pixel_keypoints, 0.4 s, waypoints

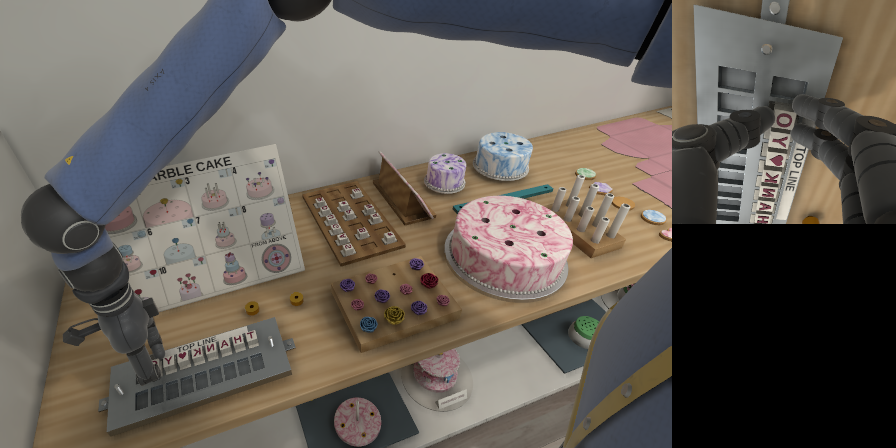R -339 254 761, 2 75 66, -46 -58 68, 15, tips 0 -20 177, 15 17 177, -15 18 178. Camera 1563, -3 -77 -64

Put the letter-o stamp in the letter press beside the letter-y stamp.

R294648502317715505315696500t500499500i500499500m500499500
